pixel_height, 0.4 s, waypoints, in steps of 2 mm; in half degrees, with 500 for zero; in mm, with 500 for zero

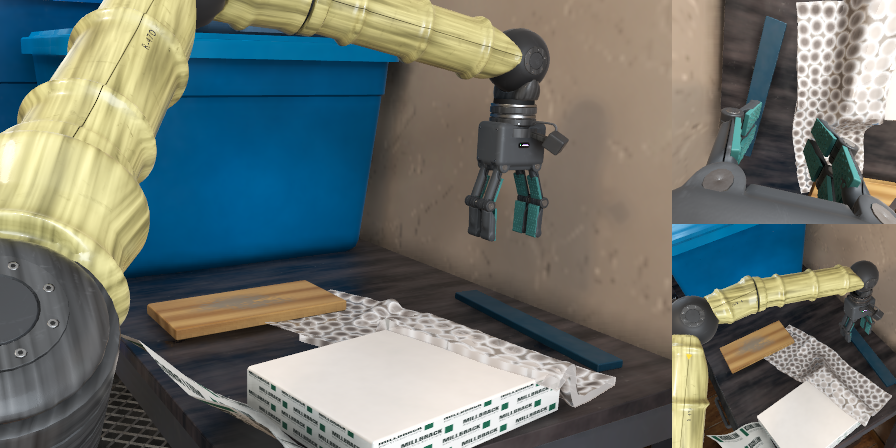R 247 228 1070, -1 100 -2, -90 -1 -43, 67. Camera 1226, 0 21 98, 100 -2 0

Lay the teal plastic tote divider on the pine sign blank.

R531272460501501500500
